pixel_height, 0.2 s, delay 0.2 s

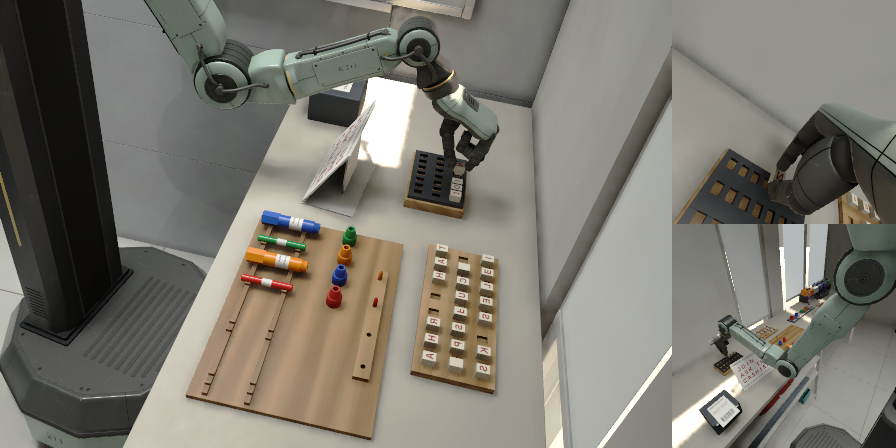R 324 729 1019, 2 100 0, 97 -2 -25, 5, tips 20 39 149, 21 73 150, 8 54 76, -14 52 67. Base. Camera 805, 8 67 74, 99 -11 0

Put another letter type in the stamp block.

R460165065501500502495t502513496i502488496m500500500r500499501 B500500500
